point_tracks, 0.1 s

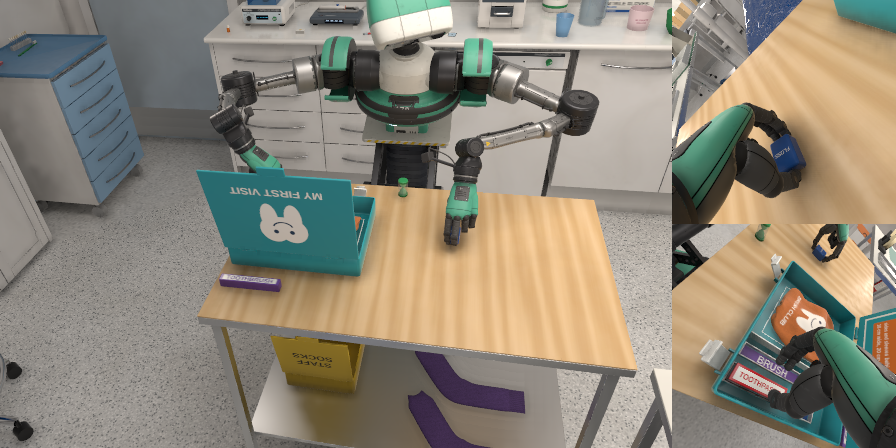R -187 -92 1486, -12 76 64, 96 25 -12, 34, tips 15 23 124, 24 71 125, 7 72 126, -10 40 66, -21 39 60. L 301 25 1436, 7 78 62, 29 -61 74, 42, tips 15 -18 124, 23 -75 125, 6 -75 125, -10 -40 59, -21 -40 54. Base. Camera 1739, -6 -79 -62
0: (266.8, 150.8, 1.409)
1: (255.5, 186.1, 1.489)
2: (274.6, 191.1, 1.483)
3: (0.015, 0.023, 0.124)
4: (0.024, 0.071, 0.125)
5: (0.007, 0.072, 0.126)
6: (-0.010, 0.040, 0.066)
7: (-0.021, 0.039, 0.060)
10: (455.0, 194.7, 1.362)
11: (453.4, 225.1, 1.459)
12: (450.3, 240.2, 1.413)
13: (0.015, -0.018, 0.124)
14: (0.023, -0.075, 0.125)
15: (0.006, -0.075, 0.125)
16: (-0.010, -0.040, 0.059)
17: (-0.021, -0.040, 0.054)
base: (0.000, 0.000, 0.000)

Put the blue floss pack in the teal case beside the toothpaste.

4: (0.024, 0.072, 0.125)
7: (-0.021, 0.040, 0.059)
10: (455.1, 193.4, 1.359)
11: (453.2, 225.7, 1.451)
12: (450.8, 237.2, 1.416)
13: (0.016, -0.027, 0.123)
14: (0.023, -0.071, 0.125)
15: (0.006, -0.072, 0.124)
16: (-0.010, -0.041, 0.058)
17: (-0.021, -0.040, 0.053)
